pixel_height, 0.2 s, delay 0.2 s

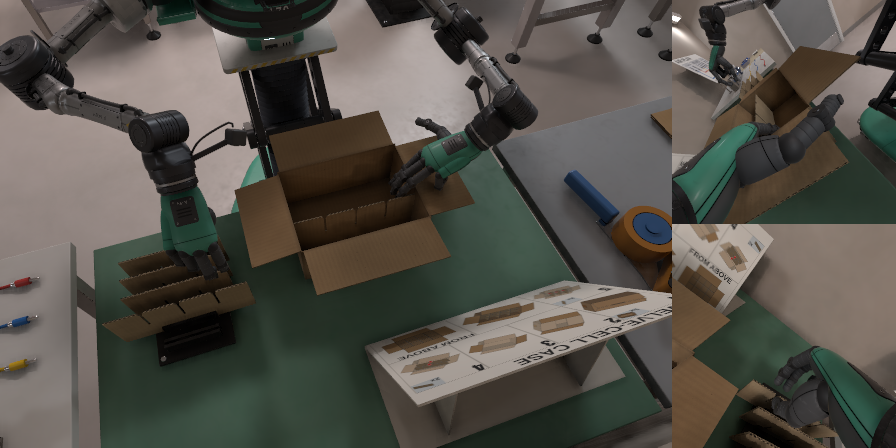R -205 645 328, 3 100 -8, 30 -8 -95, 15, tips 15 32 124, 24 62 125, 6 62 125, -10 40 66, -22 39 60. L 177 732 551, -13 99 -4, 95 14 29, 66, tips 115 -41 51, 23 -120 117, 4 -123 122, -14 -121 116, -17 -40 55. Base. Camera 812, -1 85 52, 100 1 0

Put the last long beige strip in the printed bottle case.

R164286164503499501501t500500500i500499500m500500500r500500500l500500500 L425180080500500500501t500500500i500500500m500500500r500500500l500500500 B500500500
